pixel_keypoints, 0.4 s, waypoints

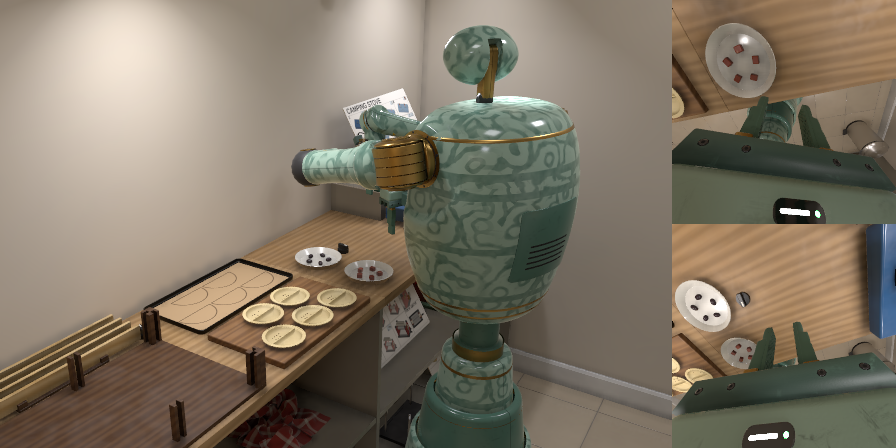R 112 -105 2076, -1 93 36, 69 -26 68, 26. L 176 10 1917, 0 93 37, 85 -19 49, 43. Base. Camera 1706, 0 -93 -37

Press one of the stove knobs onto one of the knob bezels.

R537389500531449500541444500 L564443500571501500553507500 B486539500
